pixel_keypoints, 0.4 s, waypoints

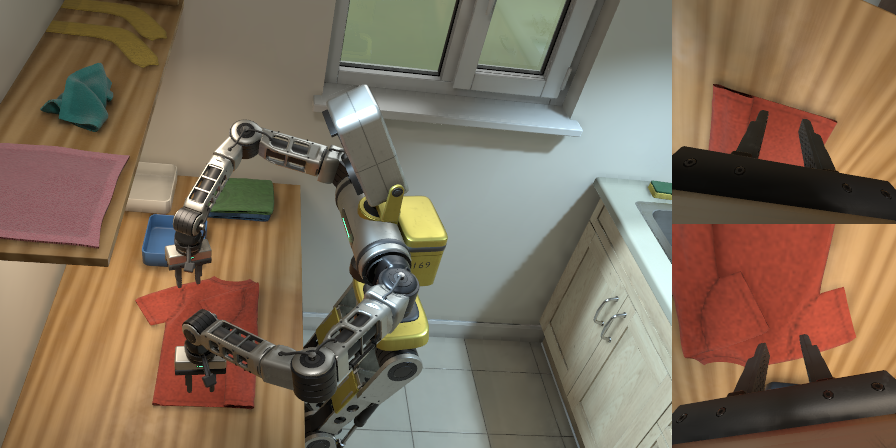R -395 152 1818, -14 75 64, -91 16 -39, 39. L -313 376 1575, -13 75 65, -98 -1 -18, 39. Base. Camera 2226, 14 -75 -64

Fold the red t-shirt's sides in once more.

R310538485320583486302592484 L320673507311722508334723505 B500500500
